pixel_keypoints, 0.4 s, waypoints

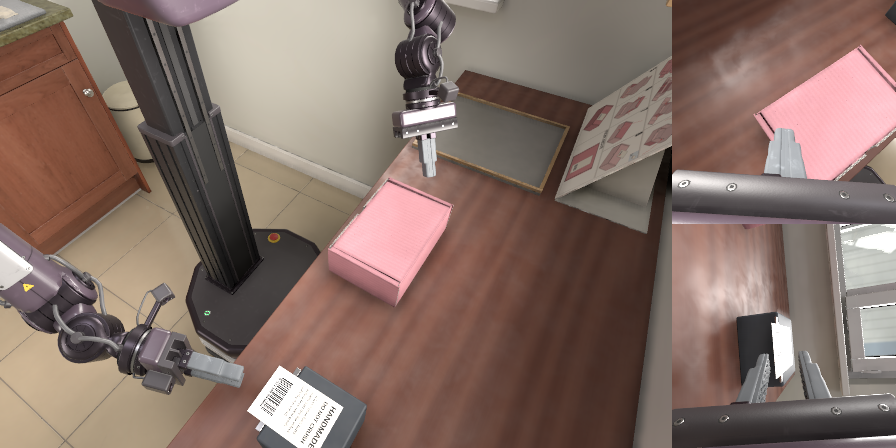R -147 219 576, 96 27 3, 18 -54 -83, 32. L 182 -105 779, 16 94 31, -96 22 -17, 0. Base. Camera 679, -1 -64 -77

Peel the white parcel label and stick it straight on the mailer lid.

R342704517419742516420731517 L585325500586420499597416501 B500500500
